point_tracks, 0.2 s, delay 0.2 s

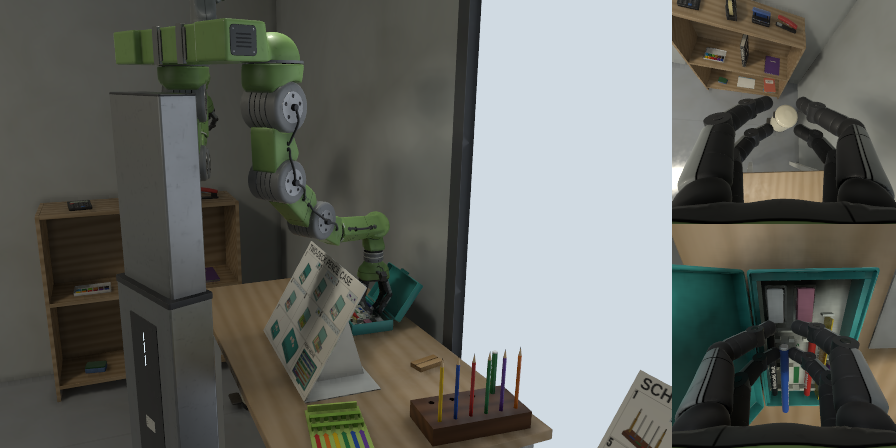R 113 254 1810, 0 98 21, -94 7 -32, 16, tips 19 -16 147, 18 16 147, -18 12 148, -18 -12 148. L -482 -354 2132, -11 48 87, 90 -32 29, 25, tips 18 21 147, 18 -20 147, -18 -20 147, -18 20 147. Base. Camera 1489, 0 -97 -24
0: (372.3, 268.5, 1.784)
1: (377.4, 305.6, 1.815)
2: (366.4, 307.0, 1.804)
3: (0.019, -0.016, 0.147)
4: (0.018, 0.016, 0.147)
5: (-0.018, 0.012, 0.148)
6: (-0.018, -0.012, 0.148)
10: (197.9, 102.5, 2.028)
11: (206.9, 122.6, 2.139)
12: (194.8, 126.1, 2.126)
13: (0.018, 0.021, 0.147)
14: (0.018, -0.020, 0.147)
15: (-0.018, -0.020, 0.147)
16: (-0.018, 0.020, 0.147)
base: (0.000, 0.000, 0.000)

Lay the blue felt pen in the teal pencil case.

0: (371.3, 270.0, 1.792)
1: (377.9, 308.0, 1.813)
2: (367.0, 309.4, 1.801)
5: (-0.018, 0.003, 0.145)
6: (-0.018, -0.003, 0.145)
10: (197.9, 102.4, 2.028)
11: (207.0, 122.6, 2.139)
12: (194.8, 126.0, 2.125)
14: (0.018, -0.021, 0.147)
15: (-0.018, -0.021, 0.147)
16: (-0.018, 0.021, 0.147)
